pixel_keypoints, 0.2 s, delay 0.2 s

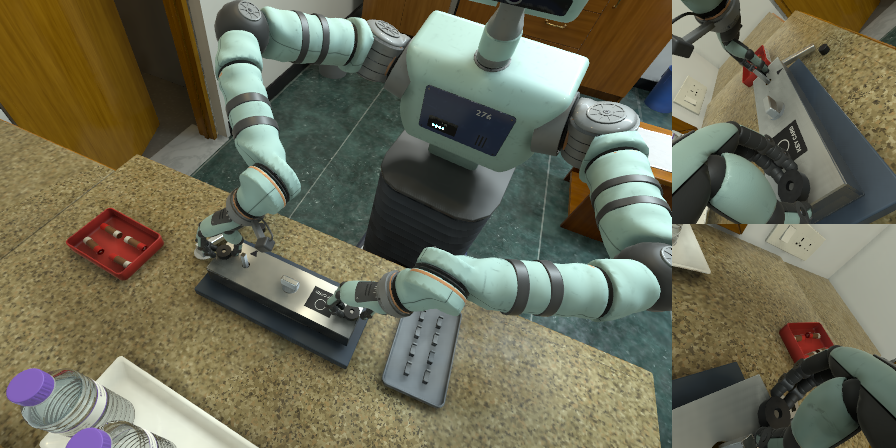R -209 51 661, -7 61 79, -100 -7 -4, 26, tips 12 20 104, 20 59 105, 5 59 105. L 30 151 607, -7 62 78, 97 22 -9, 26, tips 12 -21 104, 20 -60 106, 5 -60 105. Base. Camera 646, 8 -61 -79

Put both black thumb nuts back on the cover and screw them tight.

R375477500398526519376552482t500498500i500501500m500502500 L524576499526615521504641479t500503500i500498500m500499500 B500500500
